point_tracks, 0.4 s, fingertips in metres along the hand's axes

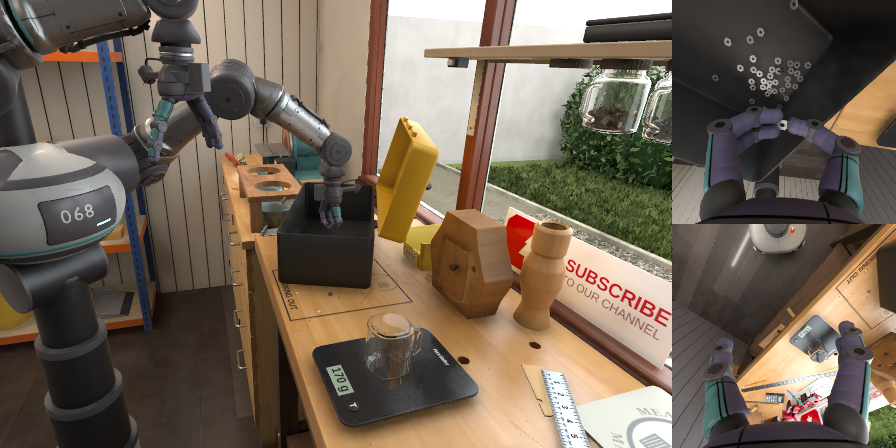R -186 -96 511, -3 93 37, 46 -31 83, 83, tips 0 -50 96, 8 49 97, -8 49 97. L -11 8 888, -3 93 37, 42 35 -84, 4, tips 0 8 84, 8 -6 85, -8 -8 85. Camera 462, 3 -93 -37
0: (174.5, 40.6, 0.467)
1: (151.0, 153.2, 0.468)
2: (214.6, 139.9, 0.554)
3 thumb: (0.000, -0.050, 0.096)
4 index: (0.008, 0.049, 0.097)
5 middle: (-0.008, 0.049, 0.097)
10: (331.6, 172.7, 0.844)
11: (332.2, 228.9, 0.878)
12: (327.8, 225.0, 0.897)
13 thumb: (0.000, 0.008, 0.084)
14 index: (0.008, -0.006, 0.085)
15 middle: (-0.008, -0.008, 0.085)

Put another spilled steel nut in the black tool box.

0: (174.3, 40.6, 0.467)
1: (150.8, 153.3, 0.468)
2: (214.4, 140.0, 0.554)
10: (331.6, 172.9, 0.843)
11: (333.1, 229.7, 0.874)
12: (327.0, 224.5, 0.901)
13 thumb: (0.000, 0.013, 0.084)
14 index: (0.008, -0.012, 0.085)
15 middle: (-0.008, -0.012, 0.084)
